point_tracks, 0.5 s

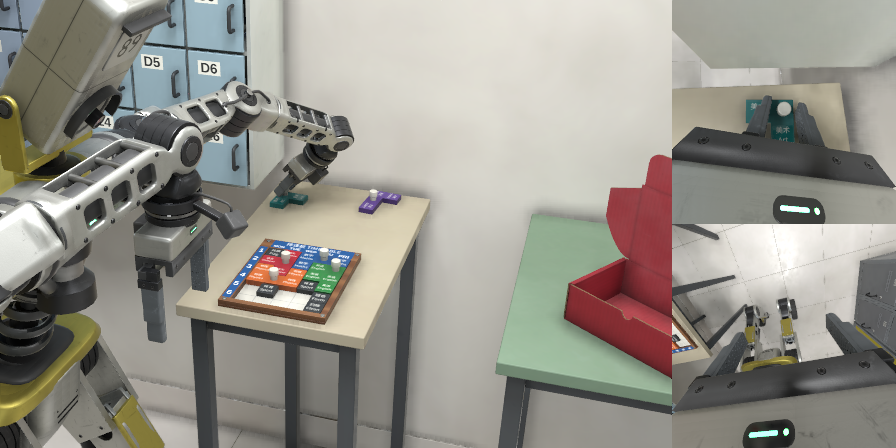R -189 98 1119, -2 89 45, -29 43 -86, 110. L -114 -83 2093, -56 52 65, 53 -38 76, 34. Base. Camera 1709, 2 -89 -45
0: (172.4, 215.3, 1.064)
1: (200.6, 278.2, 1.174)
2: (154.0, 332.7, 1.063)
10: (313.6, 156.2, 2.016)
11: (291.3, 182.1, 2.114)
12: (277.7, 190.4, 2.073)
base: (0.000, 0.000, 0.000)

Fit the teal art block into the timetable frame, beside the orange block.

10: (313.7, 152.5, 2.011)
11: (287.2, 181.0, 2.096)
12: (282.1, 184.1, 2.081)
